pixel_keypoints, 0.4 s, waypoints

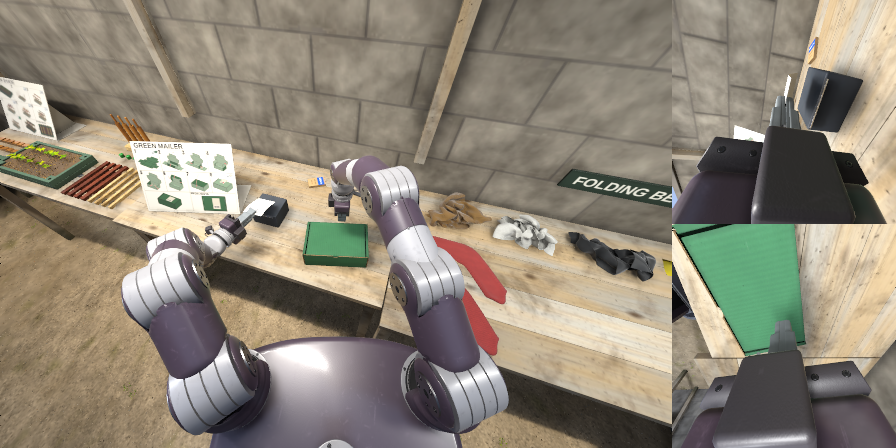R 21 -23 874, 0 56 83, 5 -83 56, 0. L -316 -42 906, 48 -64 60, -1 68 74, 0. Base. Head 0 51. Camera 1651, 0 -62 -78

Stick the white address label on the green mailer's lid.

R507457500506492500506486500 L427508387447487427447483438 B500500500 E499500
